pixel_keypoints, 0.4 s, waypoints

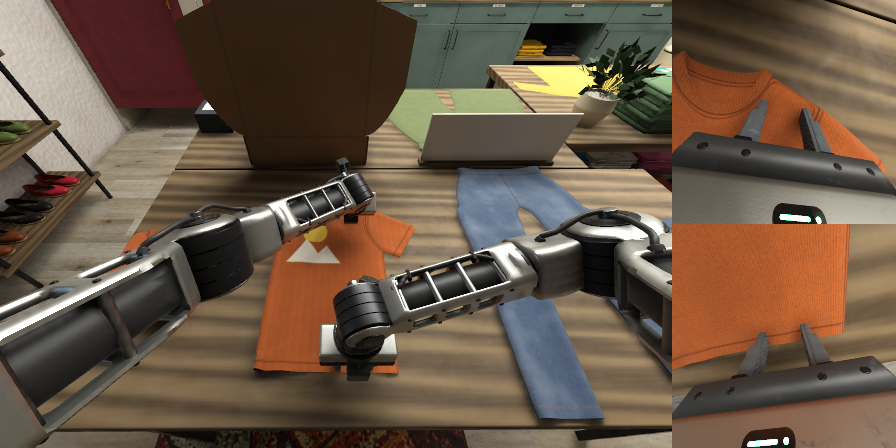R 31 245 485, 0 66 75, 100 0 0, 45. L 34 -35 728, 0 11 99, 100 0 0, 45. Base. Head 0 49. Camera 1341, 0 -66 -75

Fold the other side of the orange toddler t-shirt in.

R521672504500705503533705503 L514467503522480502501480502 B500500500 E501500
